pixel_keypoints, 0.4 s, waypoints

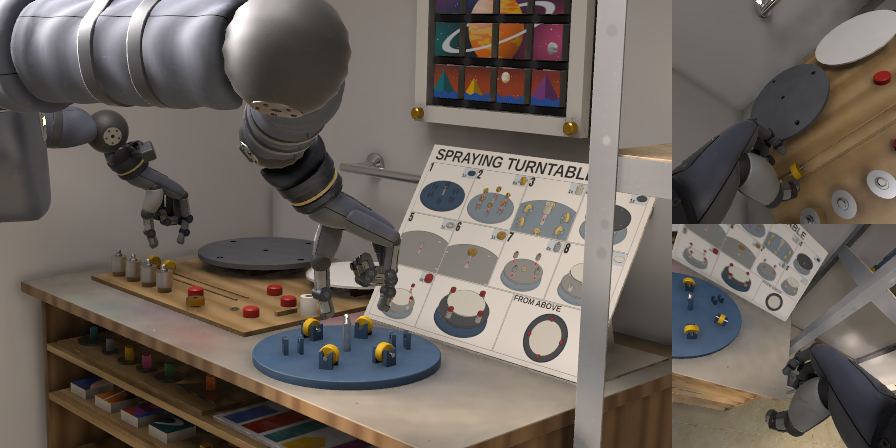R 22 88 1209, -1 98 19, 90 -7 43, 36, tips 15 12 124, 15 81 125, 6 44 74, -10 40 66, -21 39 60. L -298 26 1927, -1 98 18, -76 11 -64, 24, tips 15 -20 124, 15 -74 125, 6 -44 74, -10 -41 66, -22 -40 59. Base. Camera 461, 1 -98 -18

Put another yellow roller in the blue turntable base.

R521458501495621500543612502t500500500i500500500m500500499r500500500l500500500 L328434505321536506339532504t500499500i500500500m500500499r500500499l500500500 B500500500
